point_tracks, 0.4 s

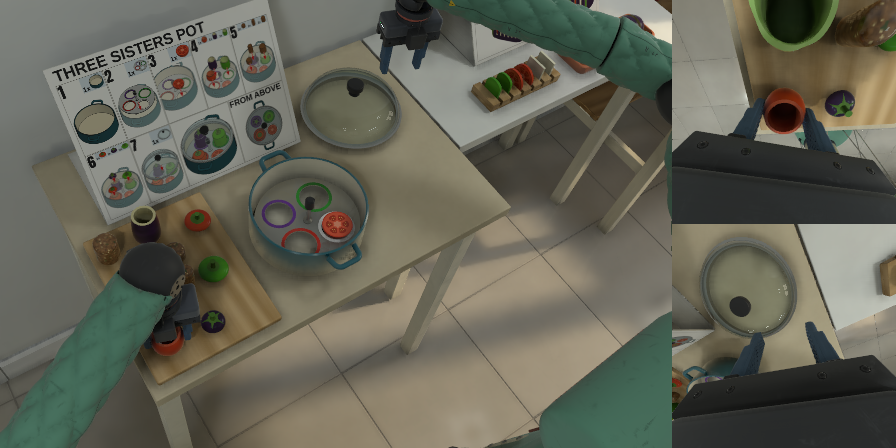R 128 -317 1374, -10 55 83, 95 -20 24, 58. L -276 183 1134, -11 55 83, 95 -18 24, 53. Base. Camera 1917, 10 -55 -83
0: (411.0, 14.7, 1.274)
1: (381.0, 65.8, 1.364)
2: (417.7, 60.3, 1.383)
10: (158.2, 301.8, 1.034)
11: (188.5, 330.2, 1.142)
12: (143.2, 340.0, 1.125)
base: (0.000, 0.000, 0.000)

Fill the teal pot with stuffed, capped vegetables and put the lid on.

0: (411.1, 14.7, 1.274)
1: (381.0, 65.8, 1.364)
2: (417.7, 60.3, 1.383)
10: (163.5, 285.9, 1.012)
11: (193.4, 316.8, 1.120)
12: (148.5, 326.0, 1.103)
